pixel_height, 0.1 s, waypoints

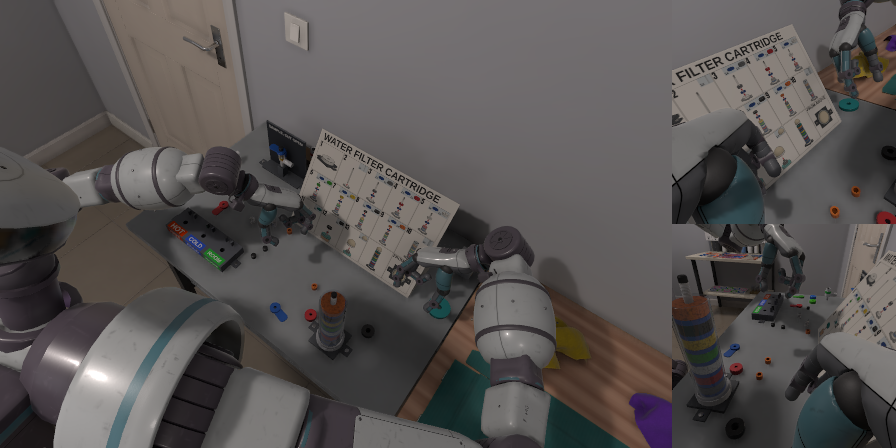R 232 924 474, -34 87 -35, -73 -1 68, 48, tips 21 11 153, 21 104 154, 9 54 92. L -78 890 610, 15 94 -30, -89 0 -45, 38, tips 23 -18 143, 23 -98 144, 9 -55 93. Base. Camera 1063, 4 81 59, 100 -4 0

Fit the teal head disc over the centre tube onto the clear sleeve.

R442298086496523502499t500500500i500500500m500500500 L289236173500500500499t500500500i499500500m500500500 B499500500
